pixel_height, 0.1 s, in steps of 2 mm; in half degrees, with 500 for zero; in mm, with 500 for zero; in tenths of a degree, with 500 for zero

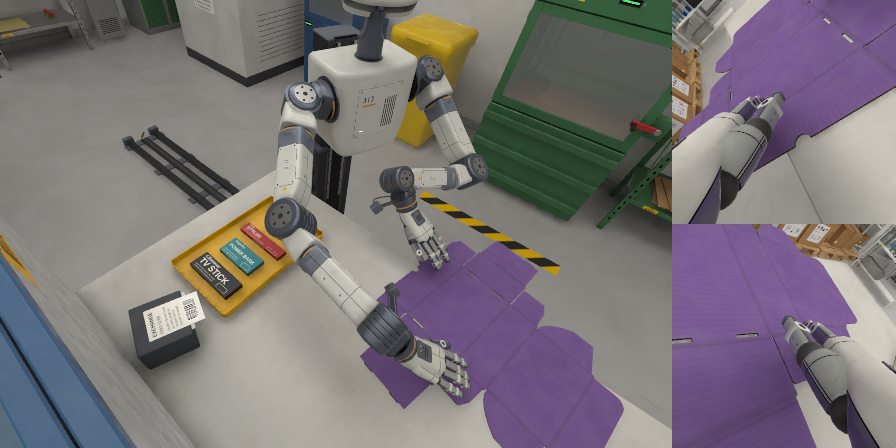R 244 763 261, 6 100 -1, 99 -6 -15, 28, tips 56 104 75, 27 144 96, 3 149 108, -18 145 97, -40 124 83. L 276 766 592, 4 100 -4, -69 6 72, 21, tips 55 -104 74, 27 -144 96, 0 -137 116, -18 -145 98, -40 -122 87. Base. Camera 1663, 6 74 67, 100 -8 0

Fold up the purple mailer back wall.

R417367450500500501502t501500500i500500501m501504495r500500500l500500500 L410250450501500501506t500500500i500500500m504488491r500500500l500499498 B500500500
